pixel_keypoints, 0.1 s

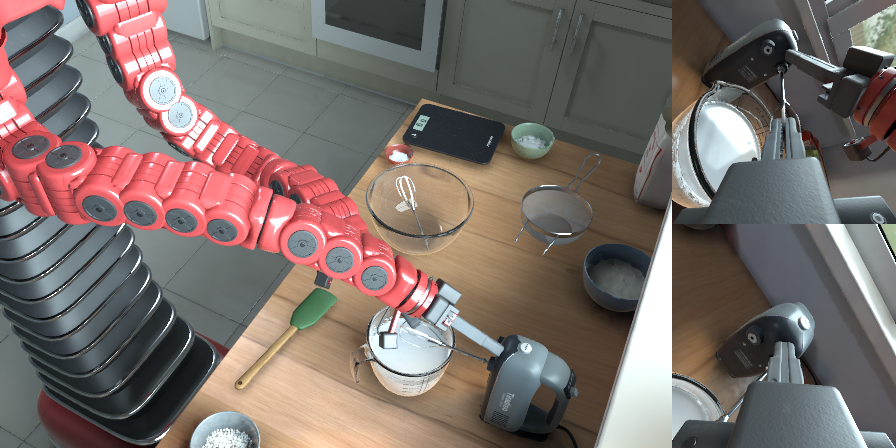R 244 190 1076, 81 55 21, 15 15 -98, 0. L 126 158 1140, 56 72 -40, -20 -35 -91, 3. Camera 1093, 0 -69 -72

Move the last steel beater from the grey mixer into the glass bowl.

R596623500655680500660686500 L529558502570637504570641500
